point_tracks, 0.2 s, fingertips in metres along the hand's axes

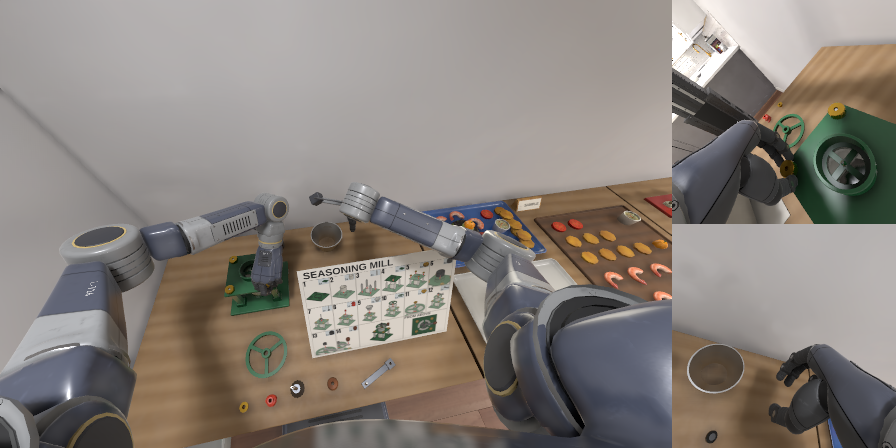R 55 -6 690, 0 62 79, 20 -77 60, 32, tips 15 23 124, 24 70 125, 6 70 126, -10 40 66, -21 39 60. L -197 171 660, 0 62 79, 16 -77 61, 17, tips 15 -30 124, 24 -62 125, 6 -62 125, -10 -43 56, -22 -41 51. Base. Camera 762, 0 -62 -79
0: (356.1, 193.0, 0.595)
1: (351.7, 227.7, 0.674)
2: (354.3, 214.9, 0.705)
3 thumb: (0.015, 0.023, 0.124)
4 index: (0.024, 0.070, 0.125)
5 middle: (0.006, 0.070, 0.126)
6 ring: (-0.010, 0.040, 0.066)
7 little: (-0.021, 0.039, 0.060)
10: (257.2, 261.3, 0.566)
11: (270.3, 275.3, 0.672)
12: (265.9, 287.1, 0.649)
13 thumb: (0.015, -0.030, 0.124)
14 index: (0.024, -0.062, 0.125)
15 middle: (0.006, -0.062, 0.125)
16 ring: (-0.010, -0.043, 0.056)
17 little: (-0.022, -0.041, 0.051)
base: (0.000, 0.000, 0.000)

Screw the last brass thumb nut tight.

0: (356.0, 193.0, 0.595)
1: (351.7, 227.7, 0.674)
2: (354.3, 214.9, 0.705)
4 index: (0.024, 0.071, 0.125)
7 little: (-0.021, 0.039, 0.059)
10: (257.2, 261.5, 0.565)
11: (269.5, 277.4, 0.666)
12: (266.8, 285.1, 0.652)
17 little: (-0.021, -0.041, 0.051)
